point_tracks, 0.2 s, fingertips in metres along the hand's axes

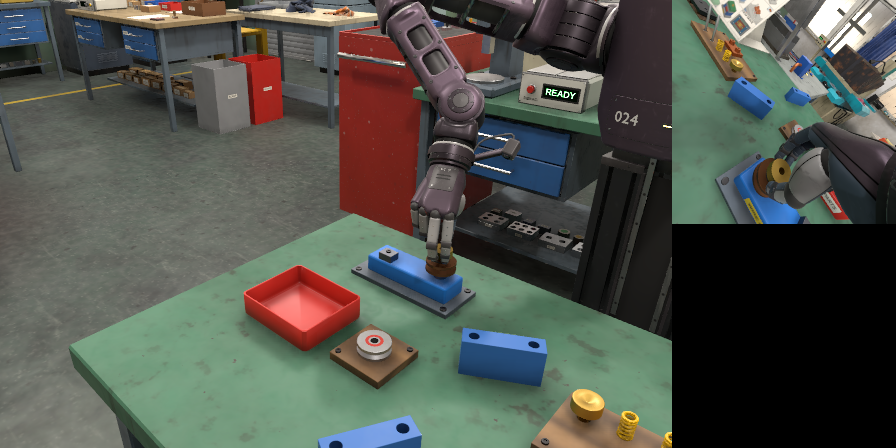R 153 36 777, 0 89 45, -41 41 -81, 24, tips 13 21 104, 21 57 105, 5 58 105, -8 36 47, -18 35 43. Base. Camera 1284, -1 -89 -45
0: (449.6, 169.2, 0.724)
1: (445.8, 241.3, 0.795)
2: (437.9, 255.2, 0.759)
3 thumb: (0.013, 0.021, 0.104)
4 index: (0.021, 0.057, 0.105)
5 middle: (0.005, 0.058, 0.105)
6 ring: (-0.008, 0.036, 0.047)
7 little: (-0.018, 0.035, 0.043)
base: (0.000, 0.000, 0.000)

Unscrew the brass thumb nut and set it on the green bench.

0: (448.5, 169.0, 0.724)
1: (444.0, 240.0, 0.799)
2: (438.2, 256.4, 0.756)
3 thumb: (0.013, 0.017, 0.104)
4 index: (0.021, 0.061, 0.105)
5 middle: (0.005, 0.062, 0.105)
7 little: (-0.018, 0.034, 0.043)
